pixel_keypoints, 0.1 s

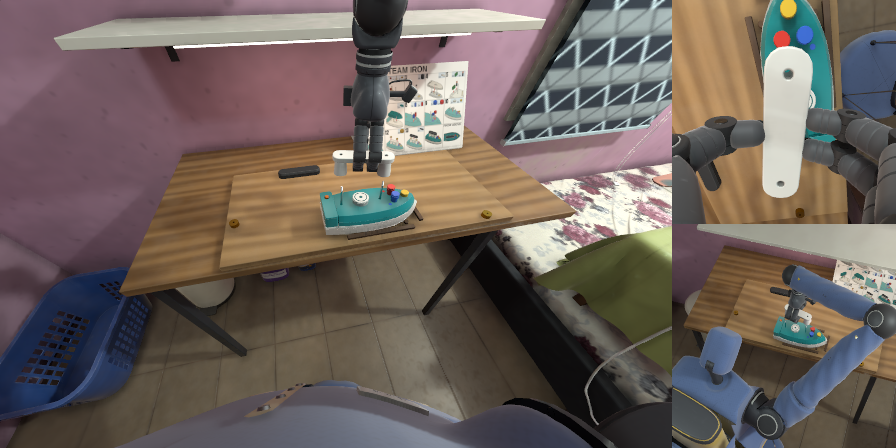R 63 -149 522, 0 66 75, -4 75 -66, 30, tips 0 -27 158, 15 26 159, -15 26 160. Base. Head 3 48. Camera 479, 0 -67 -74

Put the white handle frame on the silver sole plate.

R533333471525408466528421483t500511495i500490496m500490496 B500500500 E500500
